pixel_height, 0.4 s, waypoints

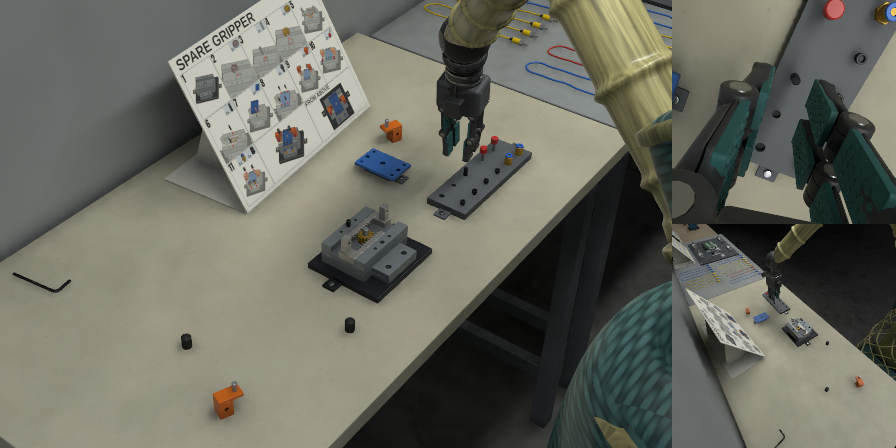R 229 1073 1561, 6 99 11, 88 0 -48, 26. Base. Camera 1164, 0 63 78, 100 0 0

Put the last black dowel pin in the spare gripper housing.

R470149062501518499500 B500500500
